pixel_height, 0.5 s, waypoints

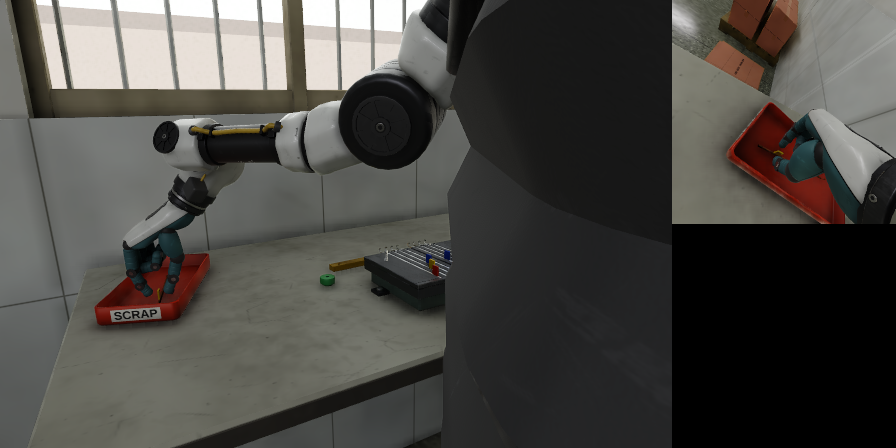R -289 237 608, -2 100 6, -98 -1 -19, 6, tips 15 32 124, 15 63 126, 7 44 69, -10 41 62, -22 40 56. Base. Camera 267, -1 23 97, 100 4 0

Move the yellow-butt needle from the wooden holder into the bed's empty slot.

R149228124493499498501t500500500i500500500m499500505r500499504l501500503 B500500500
